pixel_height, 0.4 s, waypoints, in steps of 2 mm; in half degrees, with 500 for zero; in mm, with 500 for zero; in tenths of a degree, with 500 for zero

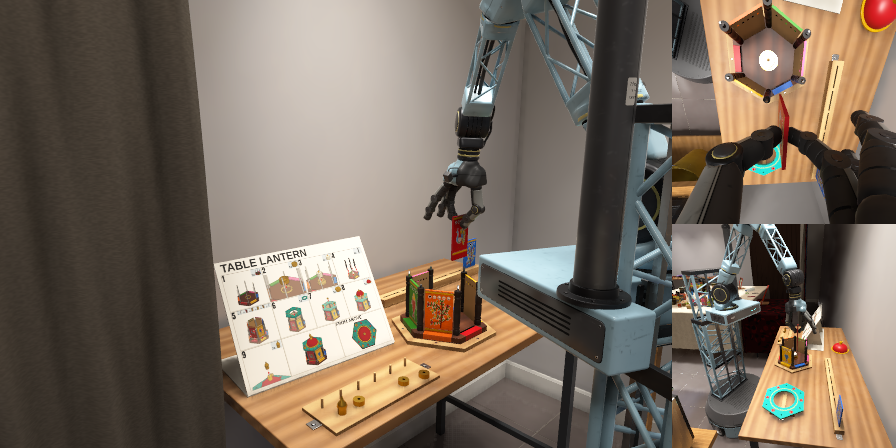R 355 284 1331, -6 100 8, -64 -10 76, 0, tips 0 -13 176, 30 96 176, 0 9 178, -30 94 176. Base. Camera 1377, 0 21 98, 100 2 0

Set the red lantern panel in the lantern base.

R471226551499500500500t500510496i500500500m500483492r500500500 B500500500
